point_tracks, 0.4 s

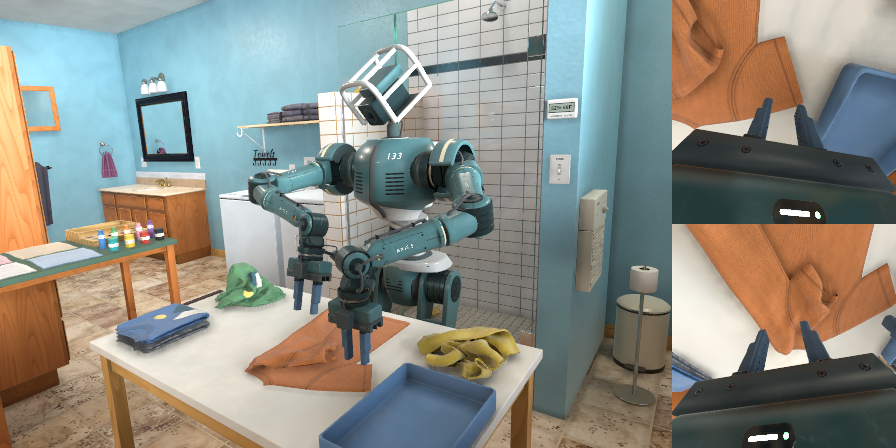R -76 210 1146, -9 100 0, 78 7 -62, 45. L 45 283 978, 5 98 19, 78 8 -62, 32. Base. Camera 1382, -5 -98 -20
0: (309.3, 258.9, 1.146)
1: (295.5, 304.0, 1.166)
2: (314.5, 308.8, 1.126)
10: (353.3, 301.9, 0.955)
11: (365.8, 358.0, 0.961)
12: (346.1, 351.7, 0.994)
base: (0.000, 0.000, 0.000)

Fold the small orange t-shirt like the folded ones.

0: (292.3, 273.1, 1.115)
1: (276.7, 319.2, 1.131)
2: (295.7, 324.8, 1.091)
10: (353.3, 302.0, 0.955)
11: (365.8, 358.1, 0.962)
12: (346.2, 351.7, 0.994)
